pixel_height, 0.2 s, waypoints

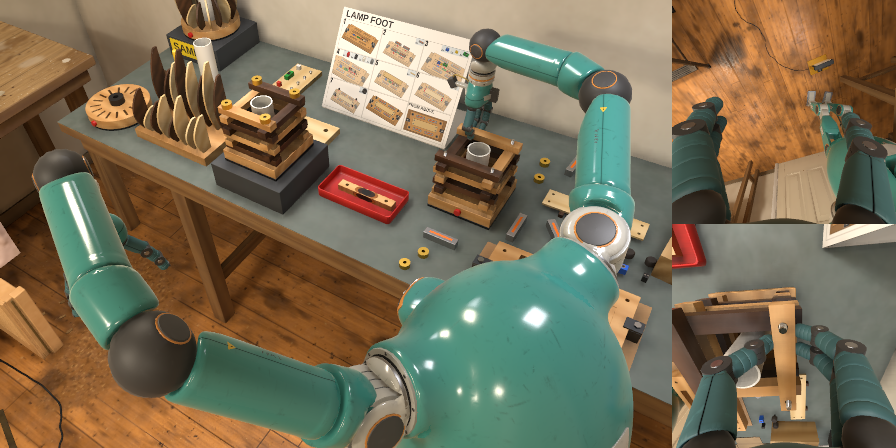R 295 946 1201, 0 100 0, 56 0 83, 18, tips 0 -18 145, 12 18 146, -12 18 146. L -391 754 601, 0 100 1, 84 -1 54, 126, tips 0 75 145, 12 -74 147, -12 -74 147. Base. Camera 1112, -4 73 69, 100 5 0

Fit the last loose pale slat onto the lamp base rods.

R473130163500499500513t500492500i500507500m500507500 L118282358499500500500 B500500500
